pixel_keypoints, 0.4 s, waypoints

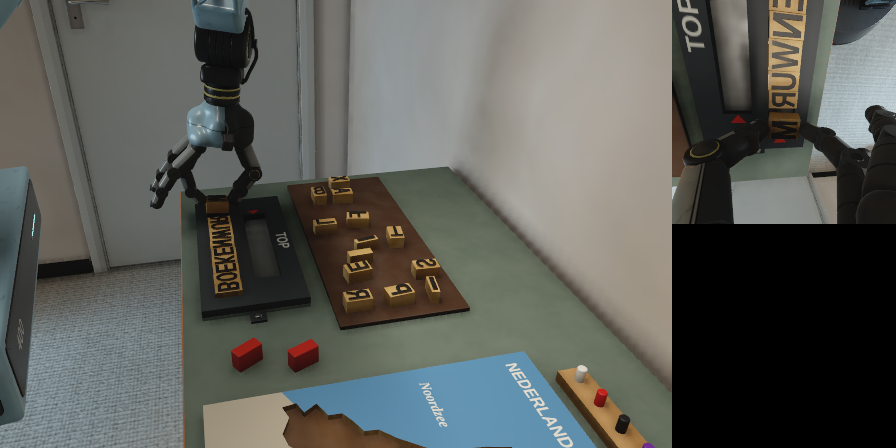R -216 -54 1059, -14 87 47, -96 0 -27, 36, tips 0 -31 176, 30 105 171, 0 29 178, -30 107 170. Camera 536, 1 -87 -50

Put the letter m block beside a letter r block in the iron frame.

R384366505393459501370458505t500504499i500501500m500495498r500499501
